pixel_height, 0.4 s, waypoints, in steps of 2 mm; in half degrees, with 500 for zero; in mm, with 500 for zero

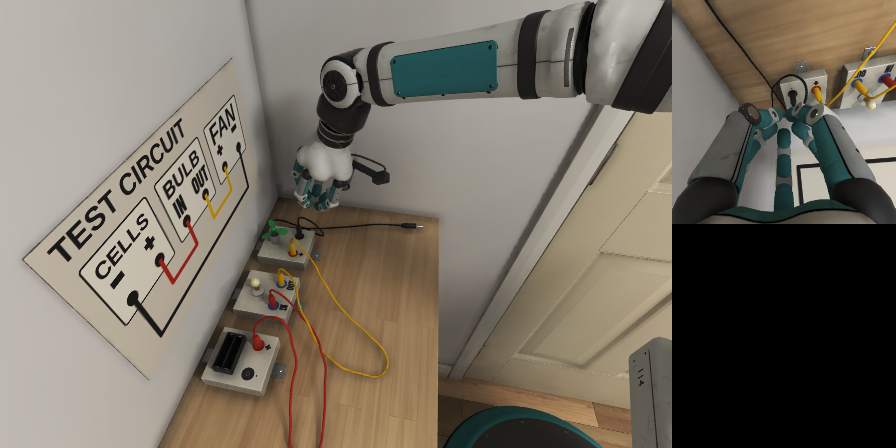R -44 456 511, -26 96 10, -95 -23 -22, 17, tips 0 -16 147, 15 -5 147, 11 15 147, -9 13 147, -16 -5 147. Camera 1452, -1 72 69, 100 1 0

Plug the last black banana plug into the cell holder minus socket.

R334194498502548523499t500500500i500500500m499499500r500500500l501500500
